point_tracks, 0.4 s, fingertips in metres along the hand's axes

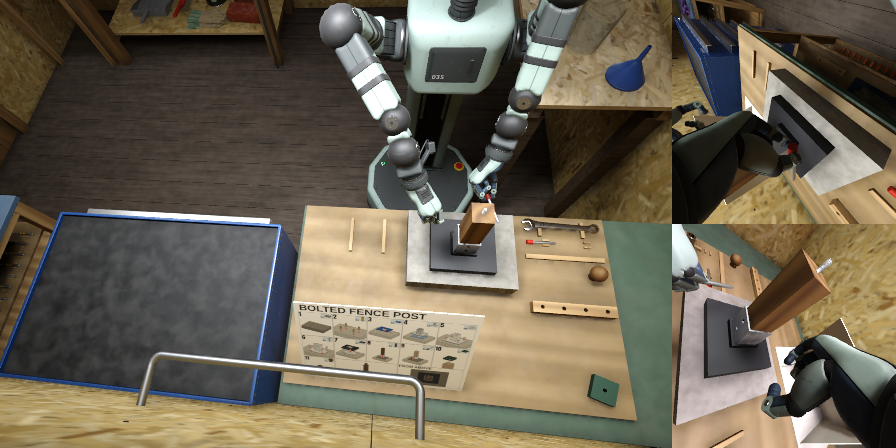R 230 -27 978, 9 38 92, 56 75 -36, 20, tips 14 17 90, 14 62 92, 5 36 62, -8 34 56. L 412 -75 1041, 42 80 42, 90 -31 -31, 3, tips 13 -29 105, 13 -50 106, 5 -38 53, -8 -36 47. Base. Camera 1136, -9 -38 -92
0: (432.1, 190.9, 0.868)
1: (420.2, 206.9, 0.985)
2: (430.2, 218.3, 0.971)
3 thumb: (0.014, 0.017, 0.090)
4 index: (0.014, 0.062, 0.092)
5 middle: (0.005, 0.036, 0.062)
6 ring: (-0.008, 0.034, 0.056)
10: (474.8, 156.8, 0.991)
11: (491.0, 194.1, 1.038)
12: (482.5, 196.9, 1.045)
13 thumb: (0.013, -0.029, 0.105)
14 index: (0.013, -0.050, 0.106)
15 middle: (0.005, -0.038, 0.053)
16 ring: (-0.008, -0.036, 0.047)
base: (0.000, 0.000, 0.000)

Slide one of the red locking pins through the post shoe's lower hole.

0: (432.1, 190.8, 0.868)
1: (420.2, 206.8, 0.985)
2: (430.2, 218.3, 0.971)
3 thumb: (0.014, 0.016, 0.090)
4 index: (0.014, 0.062, 0.091)
5 middle: (0.005, 0.037, 0.062)
6 ring: (-0.008, 0.034, 0.055)
10: (464.4, 144.2, 0.992)
11: (475.2, 187.2, 1.027)
12: (467.4, 188.3, 1.035)
13 thumb: (0.014, -0.039, 0.101)
14 index: (0.015, -0.039, 0.103)
16 ring: (-0.008, -0.035, 0.047)
